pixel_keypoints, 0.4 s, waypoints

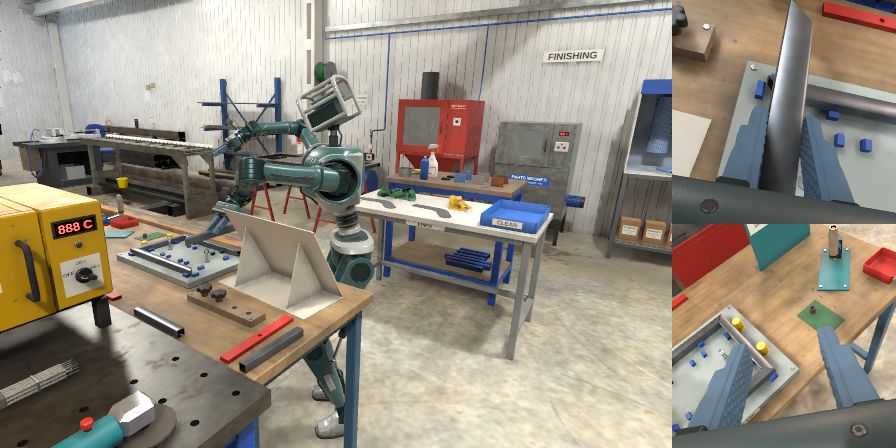R -552 -324 1868, -81 57 -15, -36 -27 89, 49. L -456 26 1511, -46 77 -45, -82 -18 54, 24. Base. Camera 619, 2 -96 -28

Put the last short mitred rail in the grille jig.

R401372500 L397493513378528509381530518
